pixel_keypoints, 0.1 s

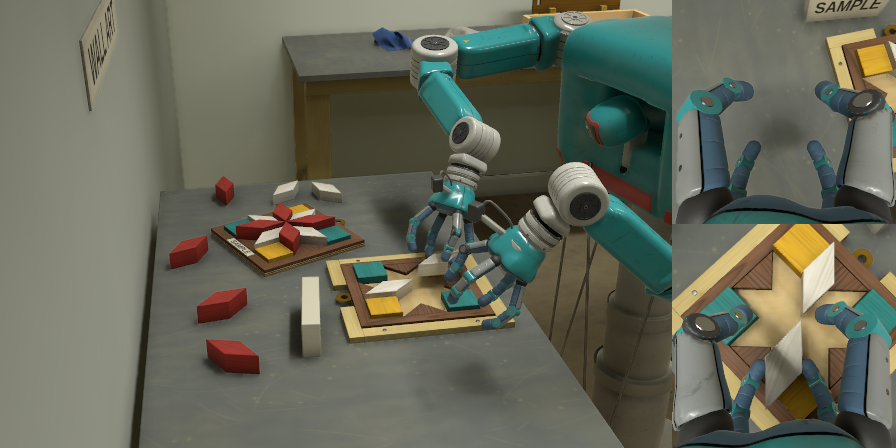R 177 53 1527, -32 94 -8, -24 0 97, 64, tips 0 -45 123, 45 0 123, 0 33 122, -33 0 122. L 193 107 1252, -62 69 37, -50 -71 49, 75, tips 0 45 123, 44 0 123, 0 -44 123, -44 0 123. Base. Camera 759, -2 -91 -42

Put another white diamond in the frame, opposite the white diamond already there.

R618449499604545504591543495t500500500i500500500m500493499r507500499 L691524500612570501653649499t500500500i500500500m500500500r500500500 B500500500
